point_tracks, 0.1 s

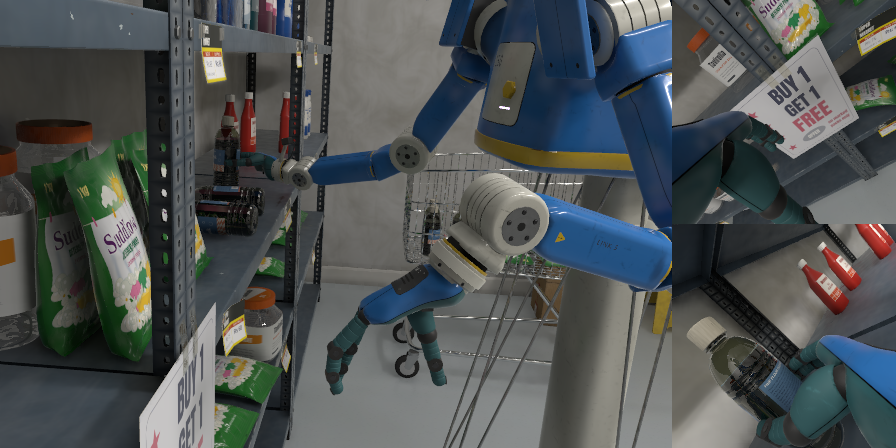R -292 -173 1704, -98 1 -22, -21 -26 94, 53, tips 14 14 125, 20 82 125, 4 83 125. L 59 171 704, -5 96 26, 99 2 13, 96, tips 15 12 123, 21 -106 124, 4 -106 125. Base. Camera 384, 5 -96 -26
0: (271.5, 159.7, 1.730)
1: (228.1, 161.5, 1.669)
2: (226.7, 157.1, 1.738)
3: (0.014, 0.014, 0.125)
4: (0.020, 0.082, 0.125)
5: (0.004, 0.083, 0.125)
10: (395.1, 274.8, 0.672)
11: (437.4, 374.8, 0.711)
12: (335.9, 376.5, 0.696)
13: (0.015, 0.012, 0.123)
14: (0.021, -0.106, 0.124)
15: (0.004, -0.106, 0.125)
base: (0.000, 0.000, 0.000)

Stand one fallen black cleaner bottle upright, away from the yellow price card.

0: (271.6, 161.3, 1.731)
1: (228.0, 162.6, 1.678)
2: (227.0, 159.0, 1.733)
3: (0.019, 0.042, 0.118)
4: (0.021, 0.062, 0.122)
5: (0.004, 0.072, 0.123)
10: (396.5, 275.1, 0.672)
11: (438.5, 375.1, 0.711)
12: (337.0, 376.7, 0.696)
